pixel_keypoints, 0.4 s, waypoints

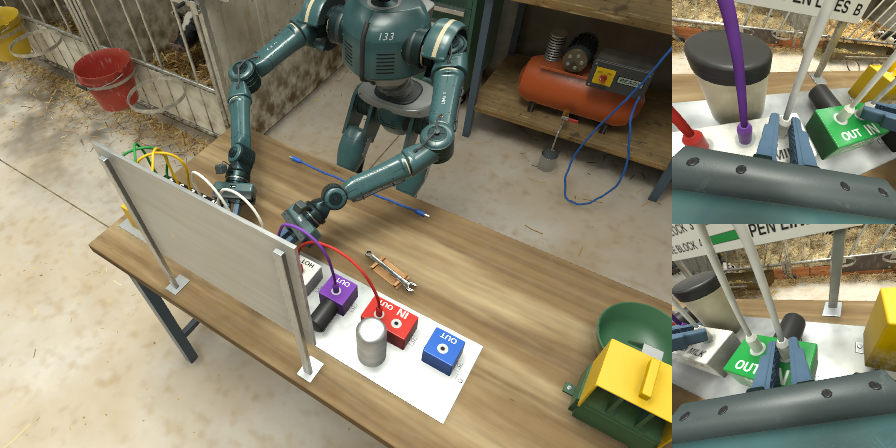R -291 6 1322, -11 95 -30, -99 -7 14, 14. L -161 67 1256, -75 66 6, -51 -64 58, 14. Base. Camera 1889, -6 -65 -76

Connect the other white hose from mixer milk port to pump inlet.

R400439498401500498385499499 L472490498433526500441544494 B500500500
